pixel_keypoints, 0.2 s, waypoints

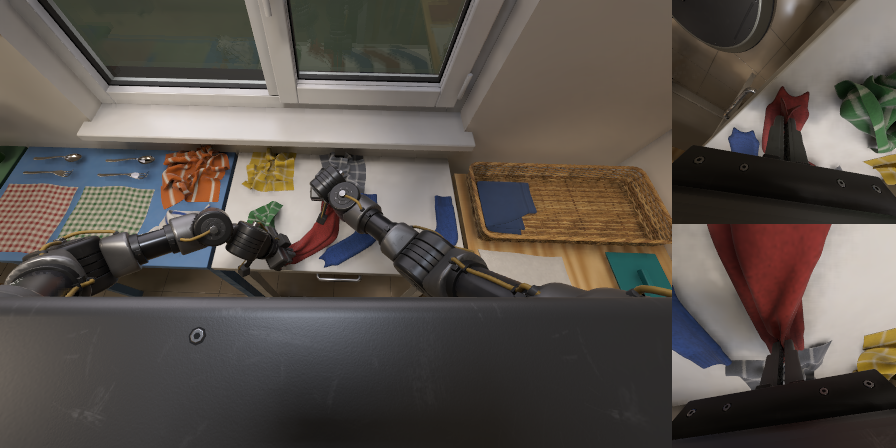R -16 -86 896, 1 7 100, -100 -3 1, 4. L -137 87 812, 32 23 92, -50 -78 37, 4. Base. Head 0 64. Camera 1604, 0 -43 -90

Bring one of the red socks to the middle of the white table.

R492451510499461509488460509 L432534511451536511455549507 B500500500
